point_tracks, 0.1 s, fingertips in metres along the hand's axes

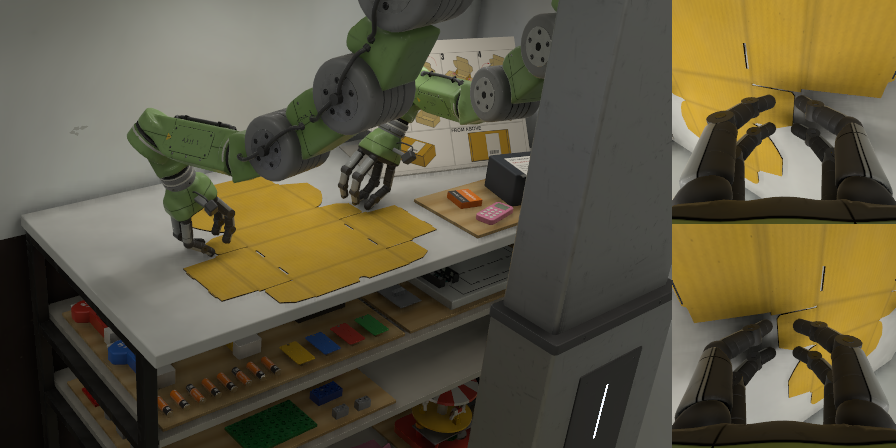R 44 -55 1885, -45 89 11, -65 -23 -73, 22, tips 19 -20 147, 18 18 146, -18 18 146, -18 -18 147. L -227 28 1680, 28 69 67, -73 60 -32, 20, tips 18 19 147, 18 -17 146, -18 -17 147, -18 17 146. Base. Camera 826, 8 -89 -45
0: (382.4, 144.5, 1.872)
1: (362.6, 199.2, 1.901)
2: (349.8, 194.0, 1.870)
3 thumb: (0.019, -0.020, 0.147)
4 index: (0.018, 0.018, 0.146)
5 middle: (-0.018, 0.018, 0.146)
6 ring: (-0.018, -0.018, 0.147)
10: (186.1, 191.5, 1.600)
11: (202.9, 244.8, 1.673)
12: (219.9, 231.4, 1.686)
13 thumb: (0.018, 0.019, 0.147)
14 index: (0.018, -0.017, 0.146)
15 middle: (-0.018, -0.017, 0.147)
16 ring: (-0.018, 0.017, 0.146)
base: (0.000, 0.000, 0.000)

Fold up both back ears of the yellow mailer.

0: (376.8, 145.5, 1.862)
1: (359.9, 201.0, 1.897)
2: (345.2, 196.4, 1.862)
3 thumb: (0.018, -0.025, 0.148)
4 index: (0.018, 0.018, 0.147)
5 middle: (-0.018, 0.018, 0.147)
10: (189.8, 191.6, 1.604)
11: (205.9, 245.0, 1.677)
12: (223.3, 231.4, 1.691)
13 thumb: (0.019, 0.020, 0.147)
14 index: (0.018, -0.018, 0.147)
15 middle: (-0.018, -0.018, 0.147)
16 ring: (-0.018, 0.018, 0.147)
